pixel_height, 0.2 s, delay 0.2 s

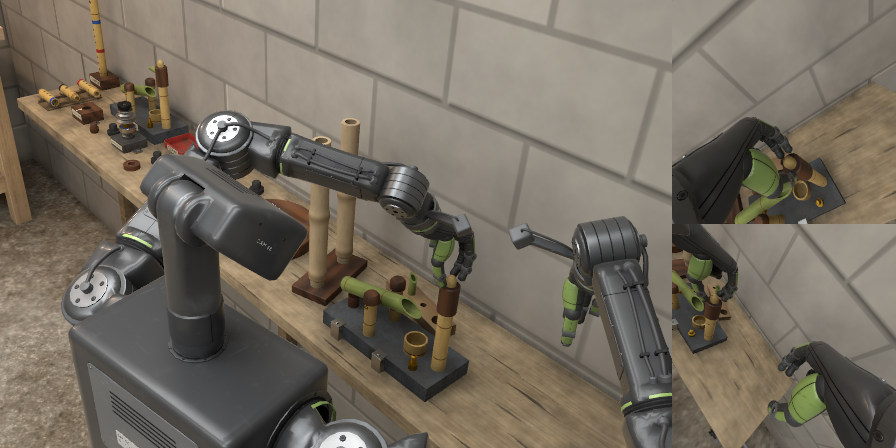R 364 660 798, -2 100 -3, 43 4 90, 46, tips 15 16 124, 24 77 125, 6 77 125, -10 40 66, -22 39 60. L 227 727 1000, 8 100 -5, -75 2 -66, 25, tips 14 -25 124, 24 -66 125, 6 -65 125, -10 -43 57, -22 -42 51. Base. Camera 971, 2 53 85, 100 -4 0

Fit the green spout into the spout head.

R570324311500500500499t500500500i500501500m500500500r500500500l500500500 L450254284500500500512t501504500i500493500m500492500r500501507l501502507 B500500500
